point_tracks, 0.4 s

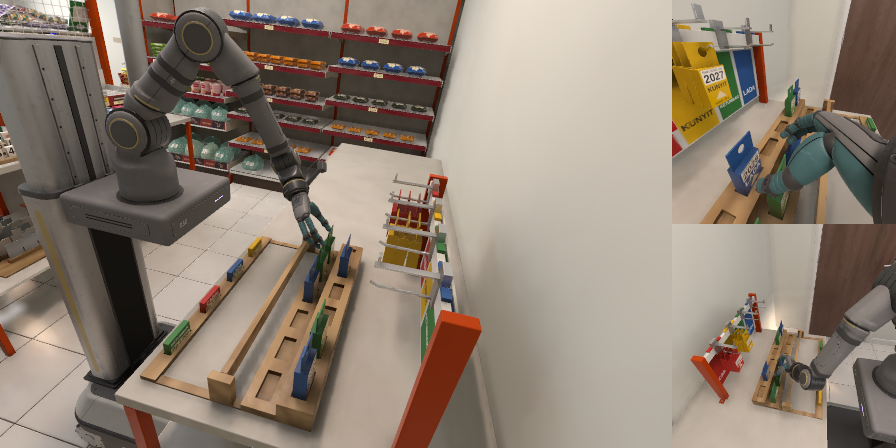R -29 26 766, 61 76 24, -23 45 -86, 61, tips 13 2 105, 18 76 106, 4 76 105. Base. Camera 1313, 11 -87 -48
0: (290.7, 194.5, 0.738)
1: (327.0, 226.0, 0.801)
2: (318.1, 242.4, 0.731)
3: (0.013, 0.002, 0.105)
4: (0.018, 0.076, 0.106)
5: (0.004, 0.076, 0.105)
base: (0.000, 0.000, 0.000)

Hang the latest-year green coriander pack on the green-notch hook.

0: (289.4, 197.5, 0.743)
1: (325.6, 228.7, 0.807)
2: (316.6, 245.2, 0.736)
3: (0.013, 0.003, 0.105)
4: (0.018, 0.075, 0.105)
